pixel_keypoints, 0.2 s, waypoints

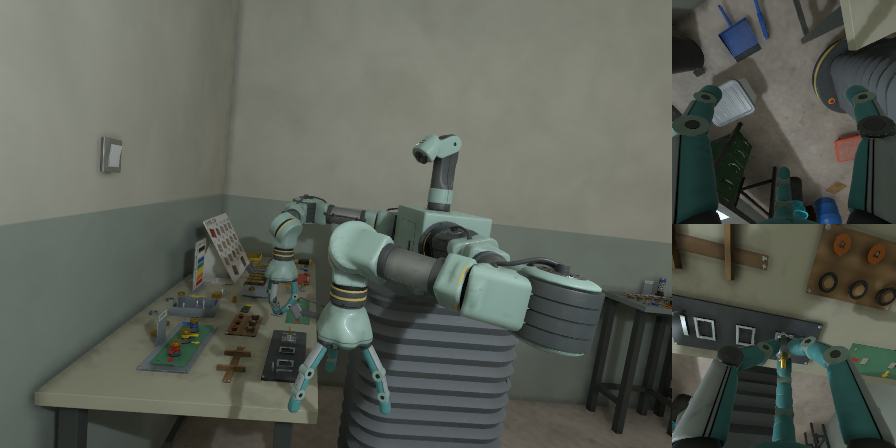R -170 248 1094, -11 99 12, 25 -9 96, 11, tips 0 -13 146, 12 7 145, -12 7 146. L 1 275 619, -11 99 11, -14 -13 98, 142, tips 0 82 147, 71 -41 147, -71 -41 147. Base. Camera 488, 11 -99 -11

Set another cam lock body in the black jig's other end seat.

R450575436445641430449635441t500523486i475485481m528483478 L508641500 B500500500
